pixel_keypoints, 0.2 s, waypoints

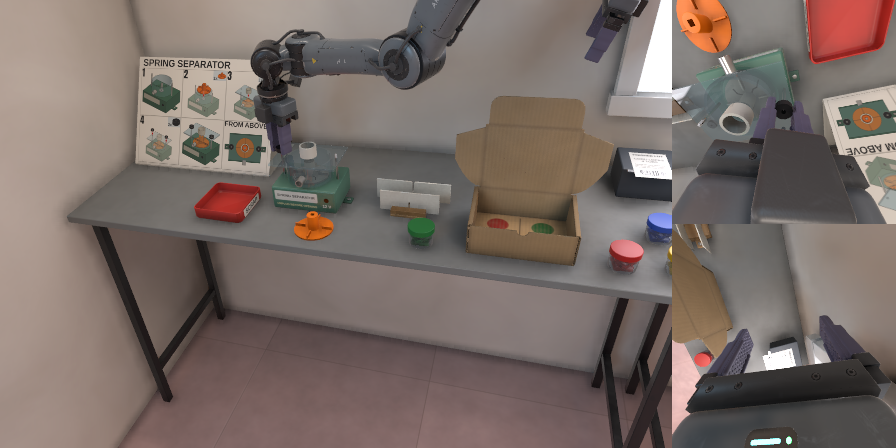R 537 -376 1105, -15 63 76, 33 -69 64, 94. L -131 -184 1265, 7 82 57, -75 -33 57, 24. Base. Camera 697, -7 -82 -57

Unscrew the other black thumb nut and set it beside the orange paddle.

R788148500755249500756210500 L438312499437385488452382511 B500500500
